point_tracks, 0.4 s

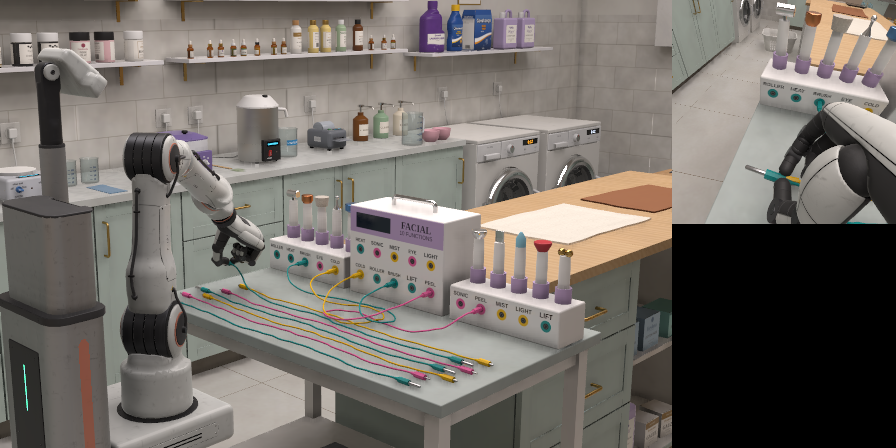R -287 112 2556, -30 81 50, 80 -8 60, 0, tips 25 51 155, 26 78 157, 10 63 94, -14 59 85, -31 58 76. Base. Camera 746, 0 -98 -22
0: (239.8, 228.5, 2.495)
1: (225.5, 264.9, 2.550)
2: (231.9, 264.1, 2.562)
3: (0.025, 0.051, 0.155)
4: (0.026, 0.078, 0.157)
5: (0.010, 0.063, 0.094)
6: (-0.014, 0.059, 0.085)
7: (-0.031, 0.058, 0.076)
base: (0.000, 0.000, 0.000)

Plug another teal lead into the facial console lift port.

0: (243.9, 209.6, 2.450)
1: (234.1, 246.0, 2.515)
2: (241.5, 245.8, 2.522)
3: (0.026, 0.061, 0.151)
4: (0.028, 0.069, 0.152)
5: (0.010, 0.063, 0.089)
6: (-0.014, 0.060, 0.080)
7: (-0.031, 0.059, 0.073)
